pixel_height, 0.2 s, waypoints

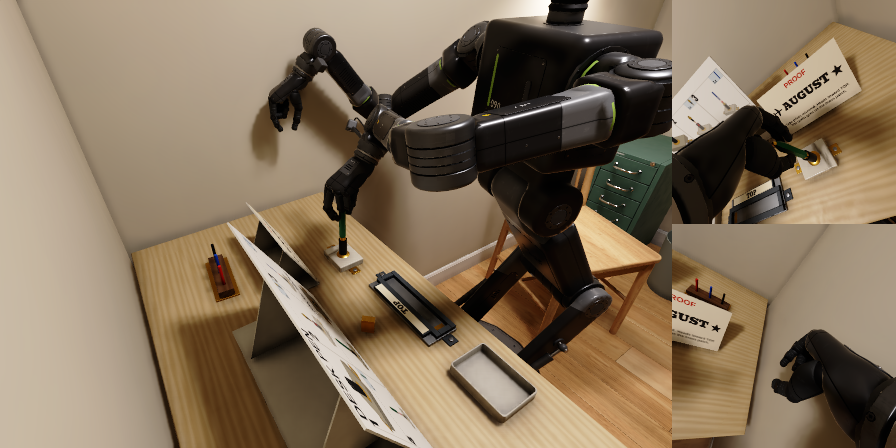R -145 364 1004, 0 100 0, -97 0 -23, 12, tips 15 28 125, 15 65 125, 6 44 75, -10 40 66, -21 39 59. L 1 487 754, 0 100 0, 84 0 54, 19, tips 15 -30 124, 24 -63 125, 7 -65 125, -10 -42 59, -22 -40 54. Base. Camera 633, -2 57 82, 100 3 0

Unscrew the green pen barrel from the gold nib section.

R286125268500500500499t499500499i500500500m500500500r500500501l500500500 L341211145500561500501t500501500i500500500m500500500r500502504l501501505 B500500500
